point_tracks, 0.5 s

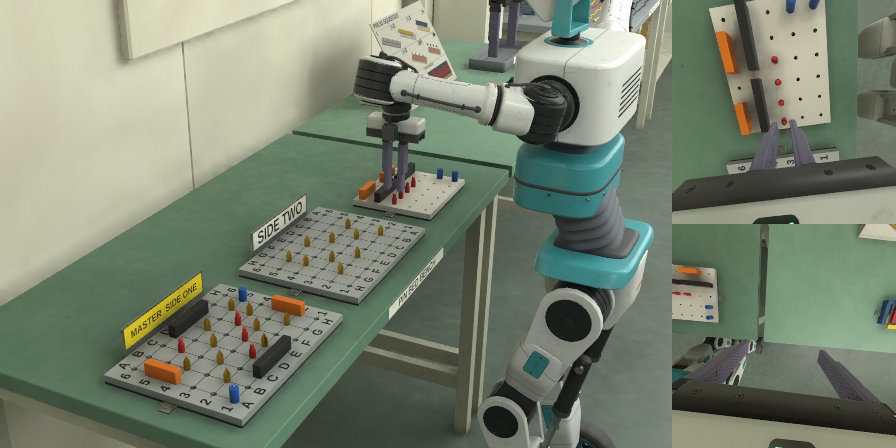R 443 -471 2371, 0 91 42, 50 -37 79, 128. L 138 -94 2104, 1 91 42, 89 18 -41, 21. Base. Camera 856, -1 -91 -42
0: (504.7, 0.3, 2.320)
1: (491.3, 52.0, 2.313)
2: (510.8, 40.1, 2.429)
10: (394.5, 135.2, 2.053)
11: (401.6, 184.8, 2.096)
12: (385.4, 181.9, 2.113)
base: (0.000, 0.000, 0.000)

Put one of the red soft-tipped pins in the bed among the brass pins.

0: (504.7, 0.3, 2.320)
1: (491.3, 52.0, 2.313)
2: (510.8, 40.2, 2.429)
10: (394.4, 148.8, 2.067)
11: (401.5, 197.7, 2.110)
12: (385.4, 194.7, 2.127)
